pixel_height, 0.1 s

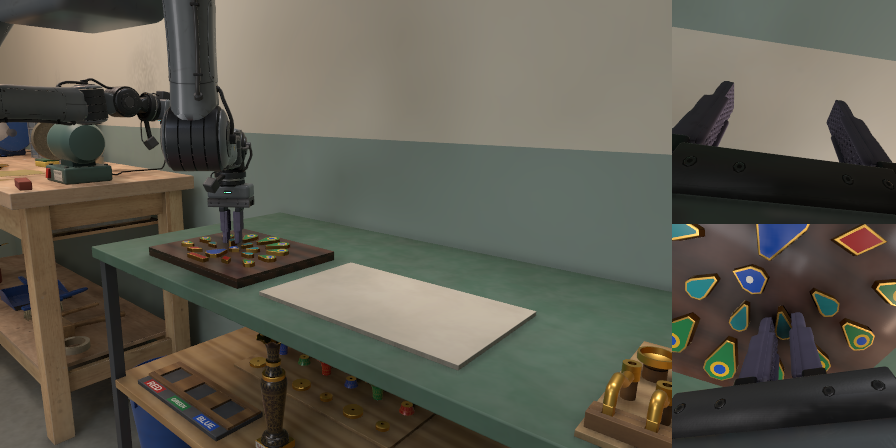R -236 284 1149, 0 100 -1, -100 0 9, 17. L -371 18 1391, 63 17 76, -77 -4 64, 94. Base. Camera 323, 0 21 98, 100 -1 0

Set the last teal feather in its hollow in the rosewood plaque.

R232238035500500500483 B500500500
